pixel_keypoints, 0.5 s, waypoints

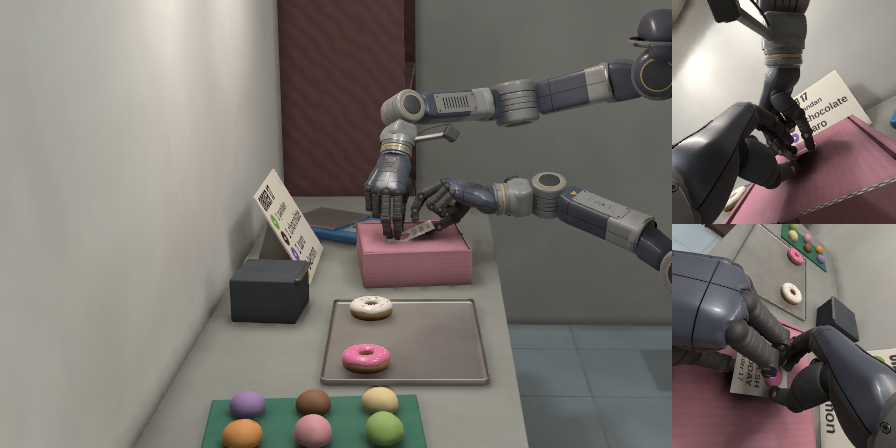R 114 9 2029, 2 97 26, -30 25 -92, 28, tips 15 25 125, 23 68 126, 7 68 125, -10 41 66, -22 39 59. L 164 -7 2024, -75 64 17, 66 71 26, 21, tips 15 -27 124, 23 -63 125, 6 -63 125, -10 -40 64, -21 -39 58. Base. Camera 618, -2 -97 -26

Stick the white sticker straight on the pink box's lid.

R558419501563506502556517500t502501500i500501500m500502501r500500500l501500499 L641431500597502499586483500t501498500i500499501m500500500r500500502l500499500 B500500500
